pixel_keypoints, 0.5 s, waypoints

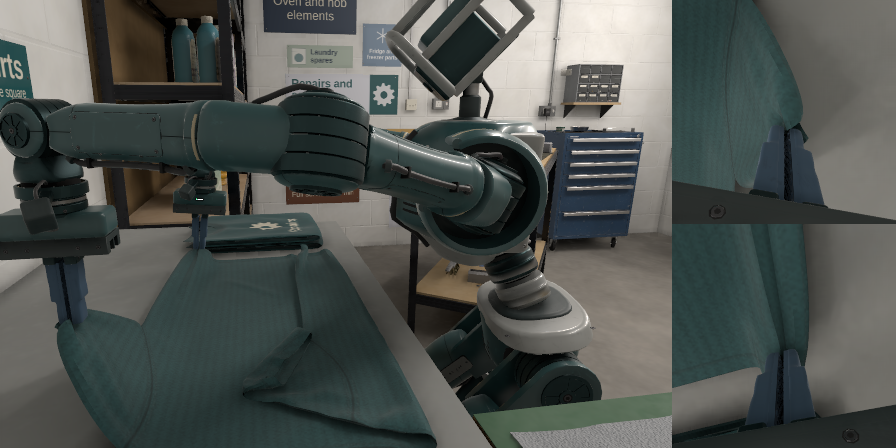R -312 43 1046, -10 97 24, -98 -5 -19, 3. L -307 102 533, 1 97 24, -99 5 -15, 3. Base. Camera 1153, 0 -97 -24

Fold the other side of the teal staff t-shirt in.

R383438504380515501372514502 L292414503292568503317566504 B500500500
